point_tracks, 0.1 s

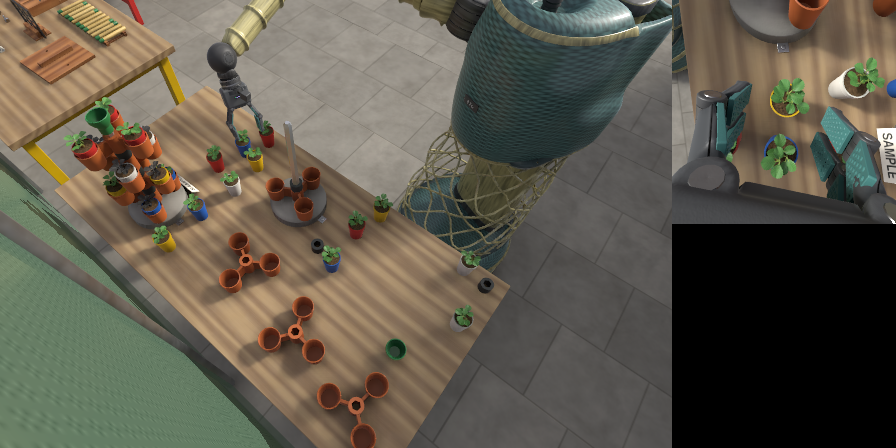R -294 -313 1309, 20 79 57, -89 40 -23, 74. Base. Camera 1129, 0 -50 -86
0: (234.1, 93.5, 1.240)
1: (260.0, 124.1, 1.320)
2: (233.4, 133.8, 1.298)
base: (0.000, 0.000, 0.000)

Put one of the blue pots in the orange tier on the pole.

0: (225.0, 92.2, 1.256)
1: (250.7, 121.1, 1.344)
2: (224.8, 131.3, 1.321)
